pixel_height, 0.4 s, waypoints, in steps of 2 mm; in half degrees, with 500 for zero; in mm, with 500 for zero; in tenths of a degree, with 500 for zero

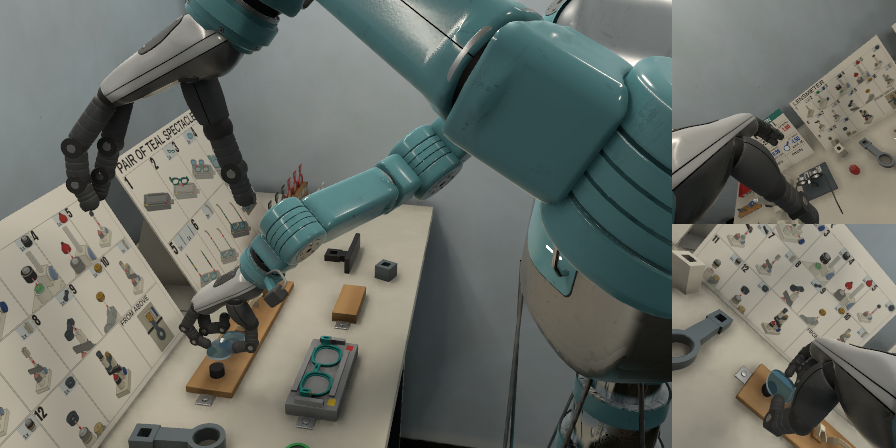R -161 549 782, -1 100 0, -98 -1 20, 19, tips 17 23 107, 17 69 108, 6 44 66. L -130 183 477, 0 100 0, 100 0 -4, 96, tips 15 12 123, 21 -106 124, 4 -106 125. Base. Camera 1361, 0 41 91, 100 -1 0

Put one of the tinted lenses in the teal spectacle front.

R273358406500500499485t500506498i501493498m500501497 L168190589 B500500500
